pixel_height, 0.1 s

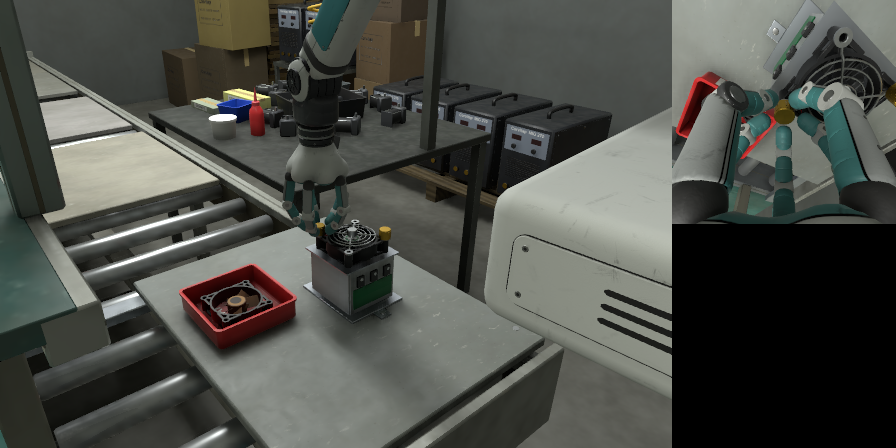R -35 421 853, 0 100 0, 34 0 -94, 29, tips 0 -22 147, 21 -7 146, 13 18 147, -14 18 146, -21 -7 146. Base. Camera 566, 0 44 90, 100 1 0

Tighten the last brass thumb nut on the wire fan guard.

R318223143500501500493t500505499i497502500m498496499r503497500l503501500
